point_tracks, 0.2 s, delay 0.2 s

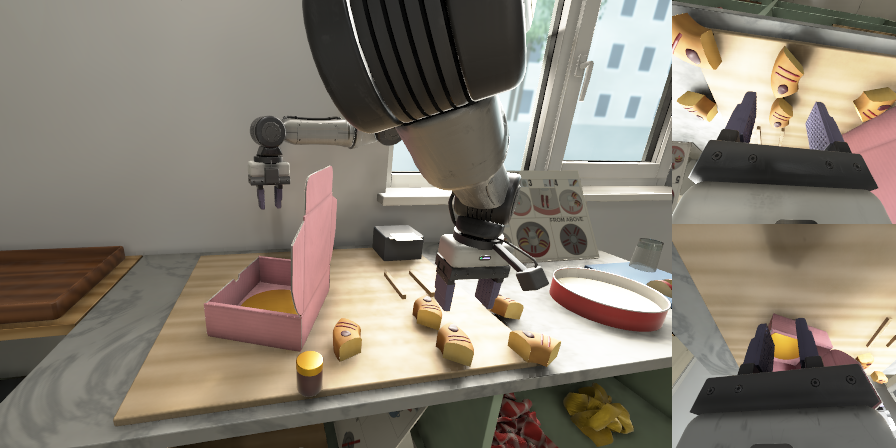R -168 -54 785, -3 96 29, 93 -8 36, 30. L 210 120 506, -4 93 36, -99 1 -14, 63. Base. Camera 378, 3 -96 -29
0: (267.3, 153.7, 0.750)
1: (259.0, 202.5, 0.776)
2: (278.6, 201.4, 0.794)
10: (478.2, 228.7, 0.463)
11: (439.3, 297.5, 0.501)
12: (486.2, 295.2, 0.512)
base: (0.000, 0.000, 0.000)

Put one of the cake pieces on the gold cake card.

0: (267.4, 153.7, 0.750)
1: (259.1, 202.5, 0.776)
2: (278.7, 201.4, 0.794)
10: (473.0, 247.0, 0.472)
11: (436.0, 313.1, 0.510)
12: (480.6, 310.6, 0.521)
